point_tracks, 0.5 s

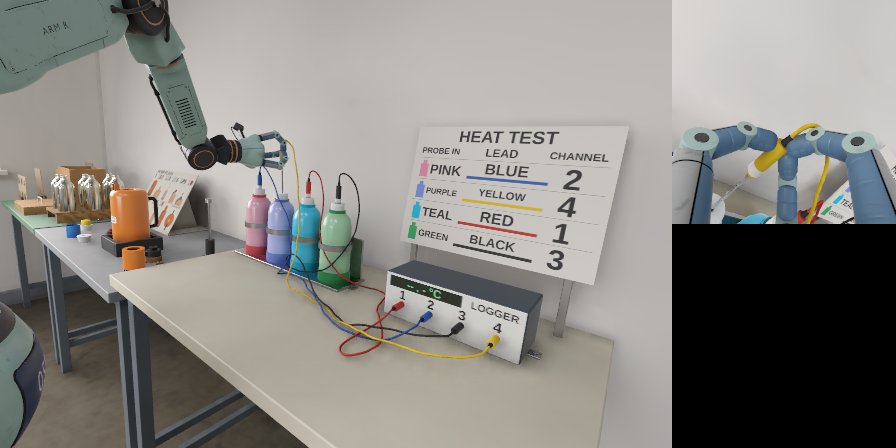R -150 -211 1023, 75 -12 65, 65 -5 -76, 7, tips 0 -15 133, 7 7 131, -6 8 130. Base. Camera 345, 6 -98 -20
0: (246.4, 150.6, 0.946)
1: (281.5, 152.2, 1.034)
2: (286.4, 150.3, 1.013)
3: (0.000, -0.015, 0.133)
4: (0.007, 0.007, 0.131)
5: (-0.006, 0.008, 0.130)
base: (0.000, 0.000, 0.000)

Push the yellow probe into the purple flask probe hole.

0: (246.1, 163.2, 0.952)
1: (281.6, 163.5, 1.038)
2: (285.2, 162.3, 1.022)
3: (0.000, -0.001, 0.123)
4: (-0.007, -0.003, 0.119)
5: (0.006, -0.004, 0.118)
